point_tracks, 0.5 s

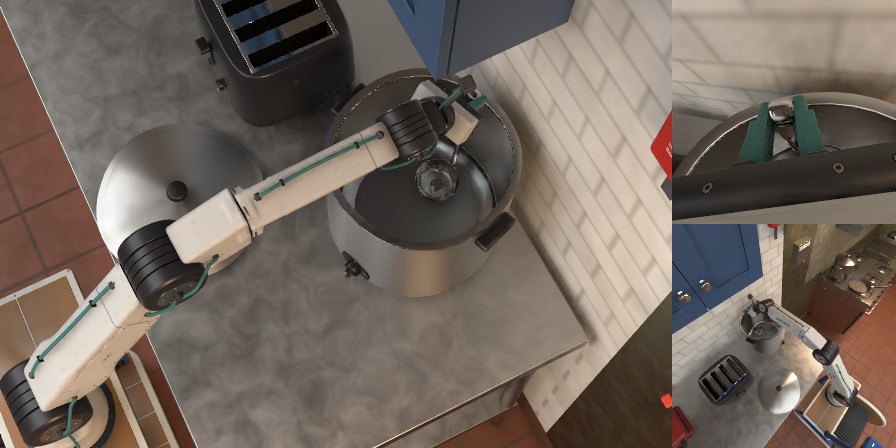R 236 -219 1925, 56 -33 76, 72 64 -27, 20. Camera 2069, -2 -35 -94
0: (437.8, 113.3, 1.833)
1: (463.6, 88.8, 1.930)
2: (481.1, 102.9, 1.919)

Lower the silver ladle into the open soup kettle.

0: (450.2, 103.4, 1.849)
1: (479.5, 82.6, 1.943)
2: (488.5, 89.7, 1.937)
